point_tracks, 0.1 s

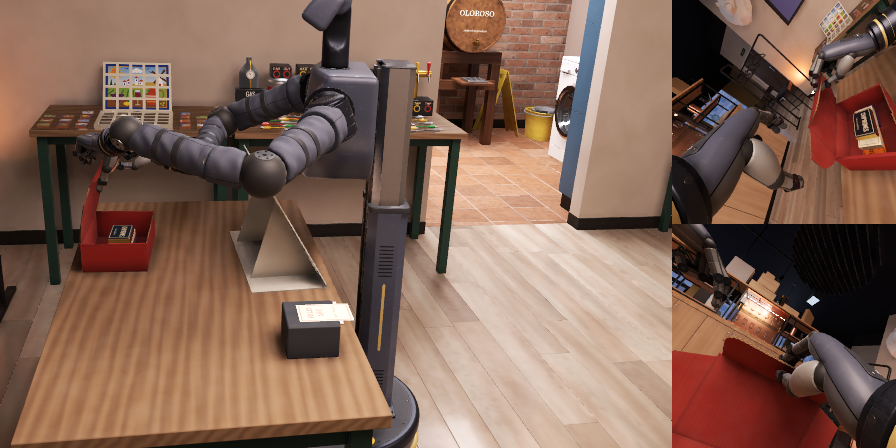R -577 -153 1884, -87 49 -11, -42 -83 -37, 0, tips 16 45 122, 23 56 125, 7 56 127, -10 40 60, -21 39 54. L -559 -118 1683, -45 73 52, 48 68 -55, 80, tips 15 1 124, 23 -94 126, 7 -94 126, -10 -40 66, -22 -39 60. Base. Camera 790, 5 -94 -35
0: (153.0, 141.9, 1.898)
1: (113.4, 167.2, 1.887)
2: (109.3, 160.5, 1.880)
3: (0.016, 0.045, 0.122)
4: (0.023, 0.056, 0.125)
5: (0.007, 0.056, 0.127)
6: (-0.010, 0.040, 0.060)
7: (-0.021, 0.039, 0.054)
10: (107.4, 130.6, 1.621)
11: (99.3, 186.2, 1.656)
12: (86.3, 158.2, 1.711)
13: (0.015, 0.001, 0.124)
14: (0.023, -0.094, 0.126)
15: (0.007, -0.094, 0.126)
16: (-0.010, -0.040, 0.066)
17: (-0.022, -0.039, 0.060)
base: (0.000, 0.000, 0.000)

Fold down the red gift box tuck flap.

0: (151.2, 148.8, 1.902)
1: (111.8, 174.2, 1.893)
2: (107.7, 167.6, 1.885)
3: (0.021, 0.076, 0.103)
4: (0.020, 0.034, 0.115)
5: (0.005, 0.032, 0.113)
6: (-0.010, 0.041, 0.057)
7: (-0.021, 0.039, 0.053)
10: (105.5, 131.6, 1.621)
11: (97.6, 187.2, 1.656)
12: (84.6, 159.3, 1.710)
15: (0.006, -0.094, 0.126)
16: (-0.010, -0.040, 0.065)
17: (-0.021, -0.039, 0.060)
